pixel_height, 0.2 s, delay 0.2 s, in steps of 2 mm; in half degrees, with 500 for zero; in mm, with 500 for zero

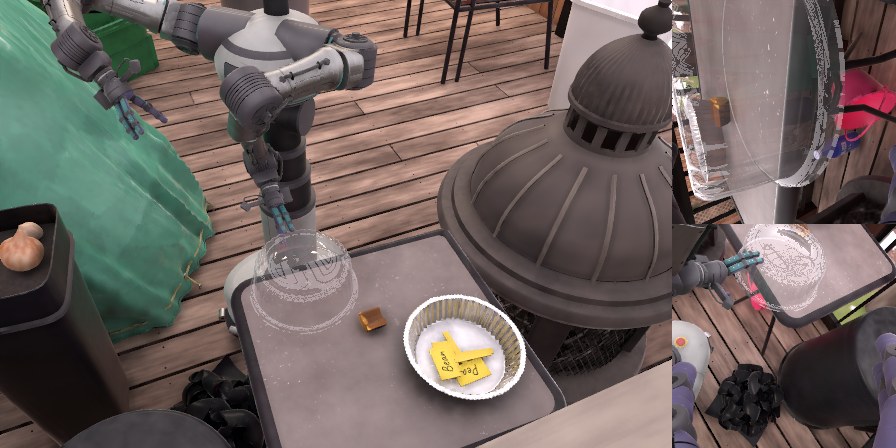R -328 535 780, 65 67 -36, -16 -34 -93, 83, tips 0 -50 96, 8 49 97, -8 49 97. L -100 781 742, 33 54 -78, -18 84 51, 83, tips 0 57 92, 8 -56 93, -8 -56 93. Camera 1539, 0 71 71, 100 -1 0

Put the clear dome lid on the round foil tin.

R149124502 L286242379477492493500t500500500i500500500m500500500
